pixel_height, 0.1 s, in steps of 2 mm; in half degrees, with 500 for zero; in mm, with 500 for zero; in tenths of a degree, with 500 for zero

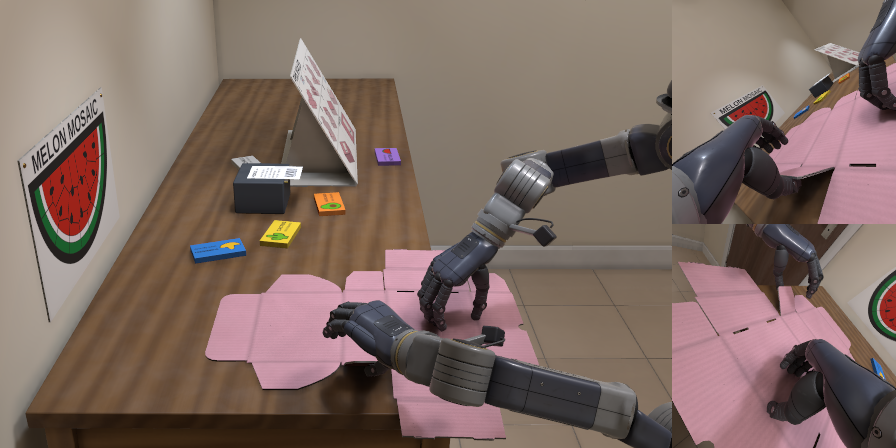R 195 667 1068, -1 100 0, -91 -1 -41, 52, tips 15 12 125, 21 79 125, 4 80 124, -12 81 122, -27 83 109. L 31 630 926, -36 78 50, 45 62 -64, 52, tips 16 -14 125, 21 -80 125, 4 -80 125, -12 -81 122, -28 -83 110. Base. Camera 1464, 0 42 91, 100 1 0

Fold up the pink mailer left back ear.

R457322393501500498498t500504500i501503500m499499501r500500500 L359334423493508495499t501499499i500500500m500501500r500500500l500500500 B500500500
